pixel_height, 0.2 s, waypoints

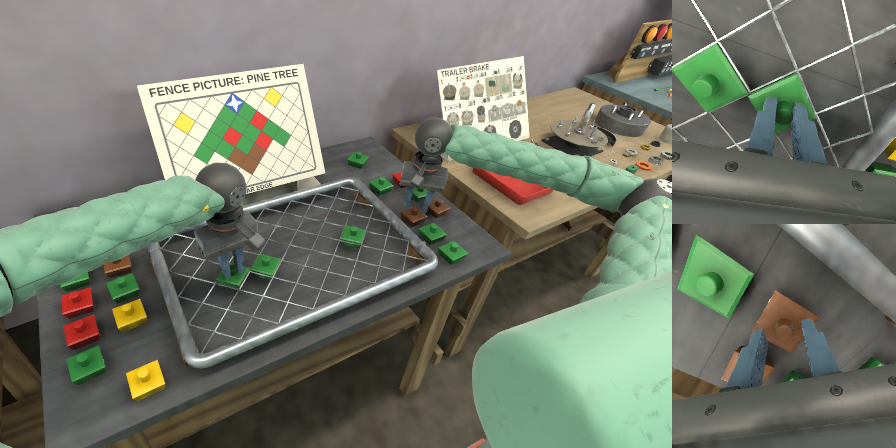R 262 661 858, 0 100 0, -98 0 21, 36. L -173 642 585, 0 100 0, -80 0 -60, 16. Base. Camera 710, 5 65 76, 100 -7 0

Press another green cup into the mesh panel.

R414209038 L231270063500500500484 B500500500
